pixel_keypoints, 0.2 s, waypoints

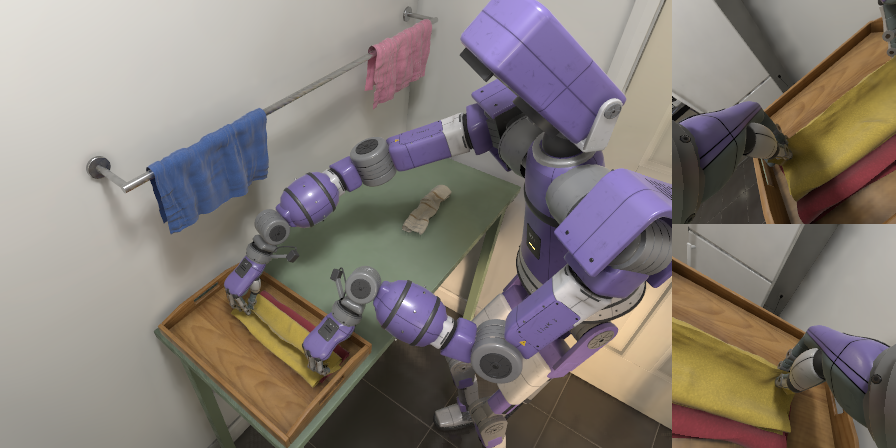R -219 209 1143, 0 78 63, -75 42 -51, 0, tips 15 41 125, 22 52 126, 4 49 127, -12 47 122. L -37 308 1029, -3 76 65, 75 -41 51, 0, tips 16 -46 125, 22 -56 127, 3 -48 126, -12 -47 122. Base. Camera 972, -2 -74 -68

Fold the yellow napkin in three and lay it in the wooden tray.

R406572500415620500408626500t501517494i498489496m501493496r500501500 L484655499486699499479707499t501483494i499514495m502505498r500500500 B500500500
